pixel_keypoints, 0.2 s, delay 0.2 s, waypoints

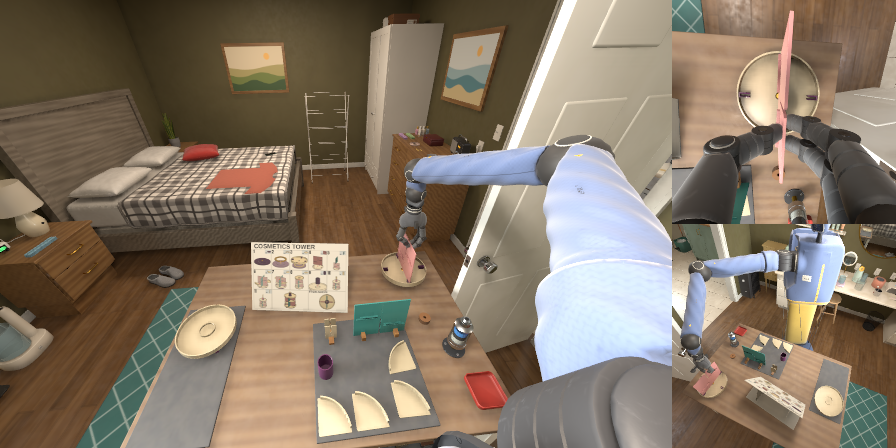R 338 90 1095, 10 80 59, 99 -12 -1, 0, tips 0 -11 175, 15 9 177, -15 9 177. Head -26 34. Camera 914, -2 -82 -57

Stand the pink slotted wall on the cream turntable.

R575497501569529501576528501t500496500i500504500m500504500
